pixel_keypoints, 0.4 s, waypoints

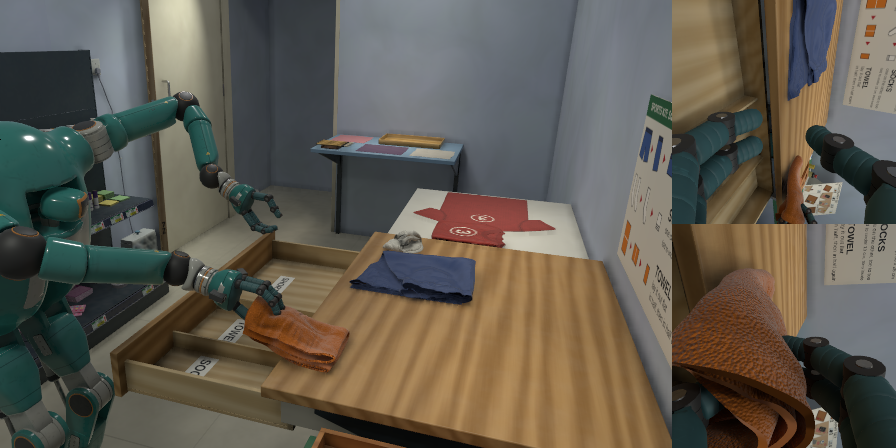R -123 177 1122, 92 35 -17, 26 -88 -39, 4, tips 0 -19 144, 12 3 144, -12 3 144. L -176 -9 1532, 80 56 -23, 41 -78 -47, 32, tips 0 25 145, 12 -24 147, -12 -24 147. Base. Camera 1476, 3 -94 -33

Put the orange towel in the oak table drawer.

R386576499436613498437603500t500521491i500486493m500487494 L405459500441481499433507501t500500500i500500500m500500500 B500500500
